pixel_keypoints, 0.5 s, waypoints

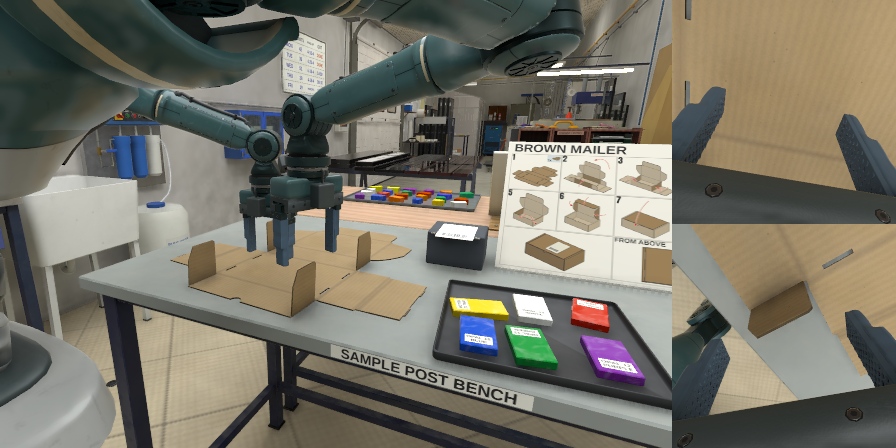R -45 43 610, -2 97 25, 72 -16 67, 90. L -137 52 777, -1 97 25, 87 13 -47, 86. Base. Camera 1157, 0 -97 -25

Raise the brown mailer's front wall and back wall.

R471439505449564485491533524 L439472510463563510421549513 B500500500
